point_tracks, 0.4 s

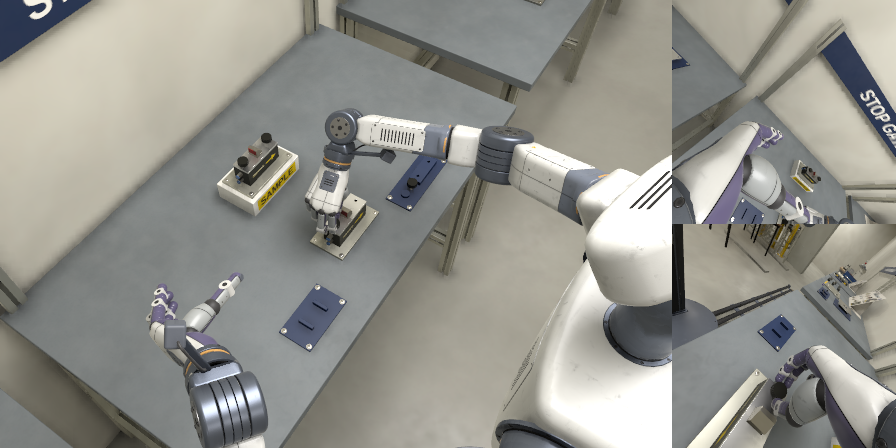R -6 -5 1349, 1 57 82, -39 76 -52, 20, tips 14 29 124, 24 64 125, 6 64 125, -10 40 66, -21 39 59. L -189 87 837, 15 -64 75, 92 -19 -35, 96, tips 15 12 123, 21 -106 124, 4 -106 125, -13 -107 122, -28 -104 102. Camera 1175, 0 -58 -82
0: (331.7, 187.2, 1.251)
1: (335.9, 214.1, 1.360)
2: (328.7, 227.8, 1.339)
3: (0.014, 0.029, 0.124)
4: (0.024, 0.064, 0.125)
5: (0.006, 0.064, 0.125)
6: (-0.010, 0.040, 0.066)
7: (-0.021, 0.039, 0.059)
10: (165.7, 356.7, 0.747)
11: (233.6, 279.4, 0.817)
12: (162.4, 292.8, 0.857)
13: (0.015, 0.012, 0.123)
14: (0.021, -0.106, 0.124)
15: (0.004, -0.106, 0.125)
16: (-0.013, -0.107, 0.122)
17: (-0.028, -0.104, 0.102)

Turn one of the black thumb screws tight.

0: (332.5, 186.9, 1.250)
1: (337.4, 219.9, 1.349)
2: (328.9, 222.4, 1.346)
3: (0.019, 0.064, 0.109)
4: (0.021, 0.046, 0.118)
5: (0.005, 0.048, 0.118)
6: (-0.010, 0.040, 0.061)
7: (-0.020, 0.040, 0.054)
10: (166.1, 356.9, 0.746)
11: (233.9, 279.5, 0.817)
12: (162.7, 293.0, 0.857)
